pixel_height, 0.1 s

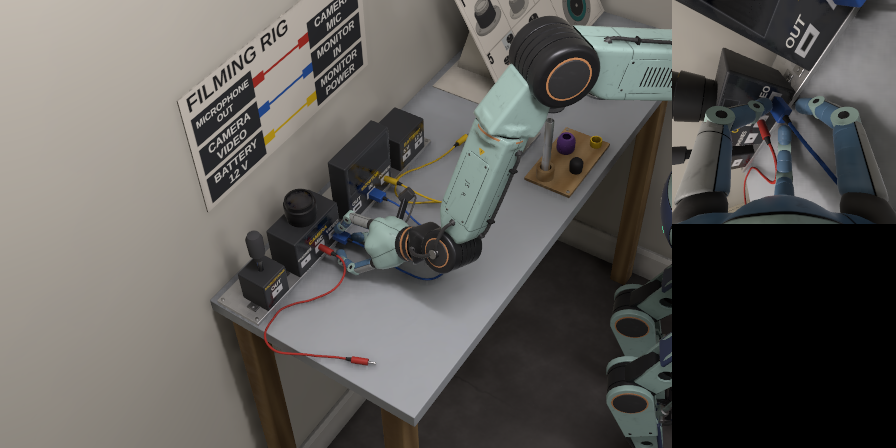R -96 1275 1157, -71 46 54, 37 89 -28, 34, tips 0 -24 147, 20 12 147, -23 14 147. Base. Camera 1309, -7 73 68, 100 9 0

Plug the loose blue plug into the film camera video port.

R346239034500500500490t500502500i498499500m504497500
